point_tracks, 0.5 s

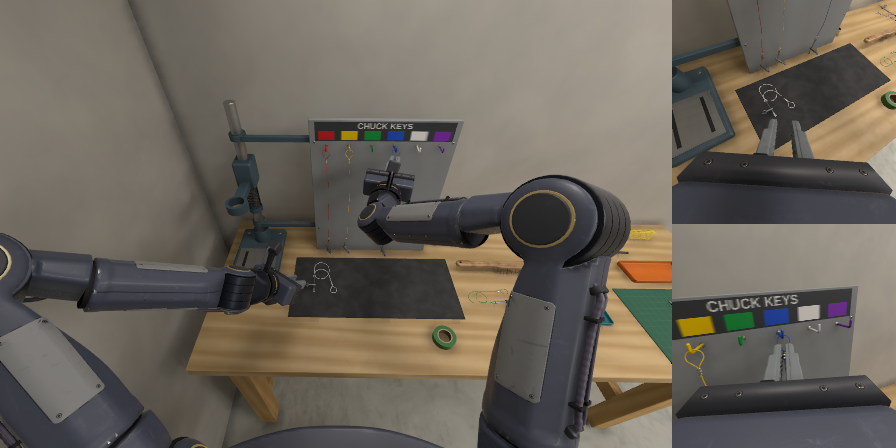R 149 -159 726, 27 -71 65, 96 19 -20, 5. L -102 149 734, 40 13 91, 82 39 -42, 20. Base. Head 0 44. Camera 791, 0 -72 -69
0: (385.9, 190.7, 0.648)
1: (388.3, 160.2, 0.728)
2: (398.0, 161.6, 0.723)
10: (267.1, 283.7, 0.625)
11: (301.6, 284.4, 0.726)
12: (289.8, 277.1, 0.742)
base: (0.000, 0.000, 0.000)
head: (0.001, 0.761)

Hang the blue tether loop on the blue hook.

0: (397.5, 209.0, 0.604)
1: (397.8, 184.4, 0.703)
2: (413.9, 187.8, 0.694)
10: (267.0, 283.7, 0.625)
11: (301.5, 284.5, 0.726)
12: (289.8, 277.1, 0.742)
head: (0.002, 0.759)
